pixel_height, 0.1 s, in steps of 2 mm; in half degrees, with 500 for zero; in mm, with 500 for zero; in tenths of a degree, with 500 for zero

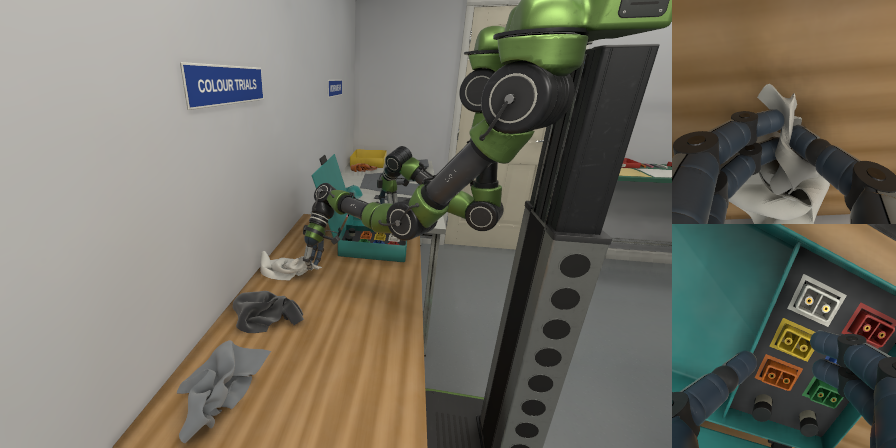R 202 491 1312, 0 100 0, 31 0 -95, 40, tips 0 -29 146, 12 28 147, -12 28 146. L -87 582 1051, -14 99 7, -40 0 -92, 0, tips 0 11 145, 12 -9 146, -12 -6 147. Base. Camera 1494, 0 38 92, 100 0 0

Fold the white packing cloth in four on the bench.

R386210502500500500501t500500500i500500500m500500500 L311263461497520498499t500479488i500516493m500517491 B500500500
